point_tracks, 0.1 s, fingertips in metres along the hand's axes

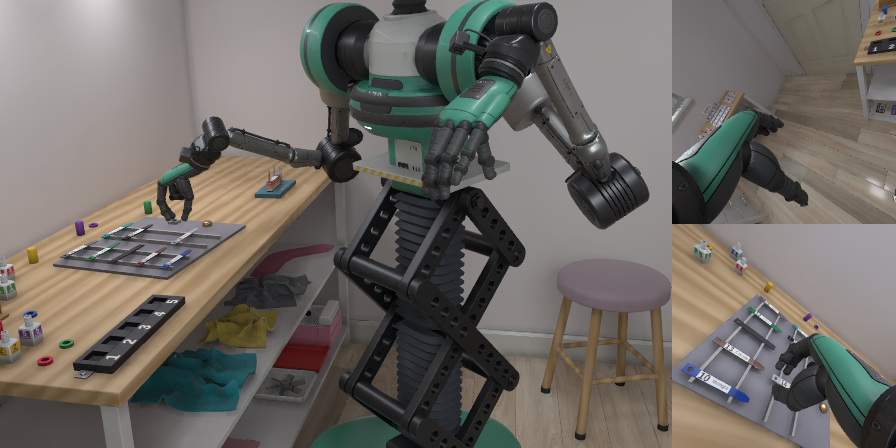R -368 -21 1639, 0 94 33, -95 -11 31, 21, tips 15 29 124, 24 65 126, 7 65 125, -10 40 66, -22 39 59. L 167 -60 944, 4 95 31, 79 -22 58, 96, tips 15 12 123, 21 -106 124, 4 -106 125, -13 -107 122, -28 -104 102. Base. Camera 576, -4 -95 -31
0: (172.2, 163.6, 1.599)
1: (183.9, 214.8, 1.633)
2: (168.3, 213.0, 1.645)
3 thumb: (0.015, 0.029, 0.124)
4 index: (0.024, 0.065, 0.126)
5 middle: (0.007, 0.065, 0.125)
6 ring: (-0.010, 0.040, 0.066)
7 little: (-0.022, 0.039, 0.059)
10: (461.4, 87.7, 0.907)
11: (488.5, 170.6, 0.978)
12: (429.0, 186.7, 0.911)
13 thumb: (0.015, 0.012, 0.123)
14 index: (0.021, -0.106, 0.124)
15 middle: (0.004, -0.106, 0.125)
16 ring: (-0.013, -0.107, 0.122)
17 little: (-0.028, -0.104, 0.102)
base: (0.000, 0.000, 0.000)

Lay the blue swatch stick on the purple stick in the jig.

0: (168.4, 176.2, 1.558)
1: (180.5, 228.5, 1.591)
2: (164.5, 226.5, 1.604)
5 middle: (0.007, 0.064, 0.125)
6 ring: (-0.010, 0.041, 0.065)
7 little: (-0.021, 0.040, 0.059)
10: (461.3, 88.1, 0.907)
11: (488.4, 170.9, 0.978)
12: (428.9, 187.0, 0.911)
